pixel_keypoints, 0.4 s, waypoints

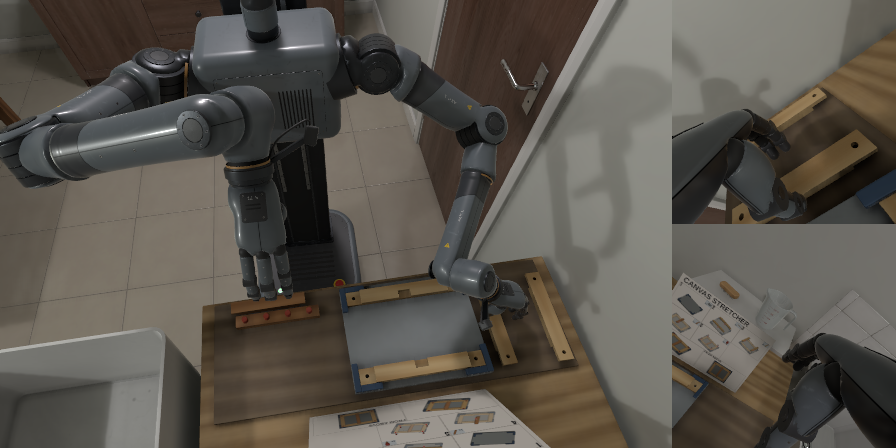R -90 50 646, 3 52 85, 10 85 -52, 96, tips 17 -13 122, 29 106 123, 6 107 125, -18 107 121. L 402 222 1022, 5 58 82, -99 15 -4, 55, tips 17 -11 124, 27 -82 125, 6 -82 125, -16 -82 121. Base. Camera 1065, -3 -52 -85

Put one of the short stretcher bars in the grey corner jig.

R428484500 L674606519646641518672635517t500495500i500505500m500505500r500505500 B500500500
